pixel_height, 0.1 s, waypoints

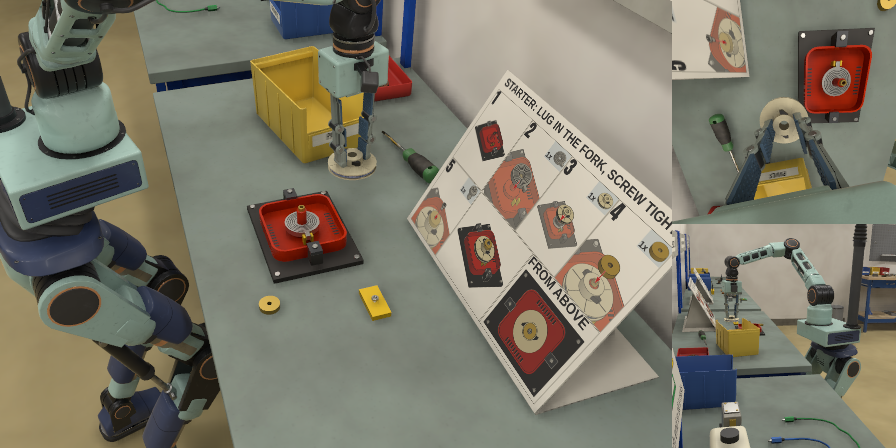R 29 613 954, 1 100 0, -86 1 -52, 34. Base. Camera 729, 0 63 78, 100 0 0

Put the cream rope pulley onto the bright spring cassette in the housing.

R315172116500500501494 B500500500
